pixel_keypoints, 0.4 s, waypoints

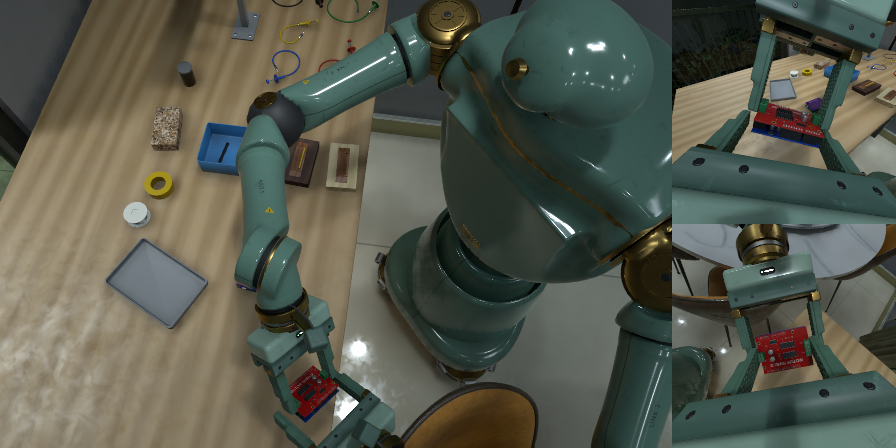R -38 230 738, 22 88 43, -68 45 -58, 68. L -41 252 759, -73 -39 56, 68 -50 54, 91. Camera 984, 1 -41 -91

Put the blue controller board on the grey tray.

R444626501485703497447754505 L540842491
